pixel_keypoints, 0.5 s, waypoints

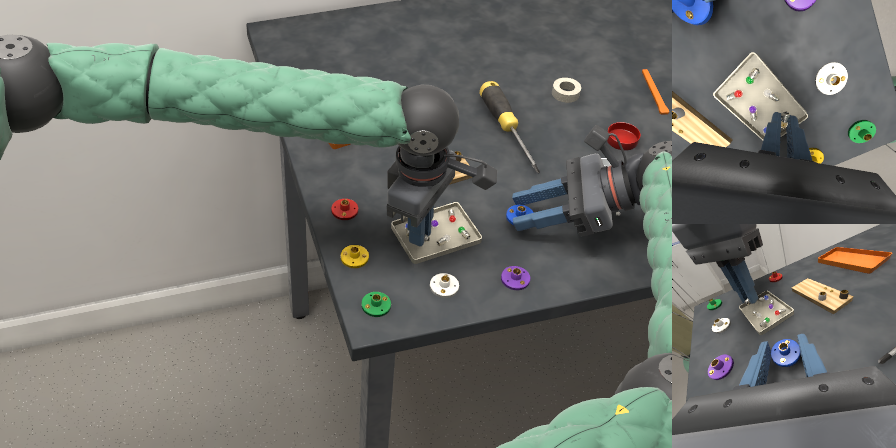R 269 -20 1368, -88 23 41, 12 -73 67, 39. L 119 12 1337, 4 68 73, -52 64 -56, 10. Camera 1019, 0 -68 -73

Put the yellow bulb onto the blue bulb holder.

R729415479646457488646442469 L526379486555473486571459471
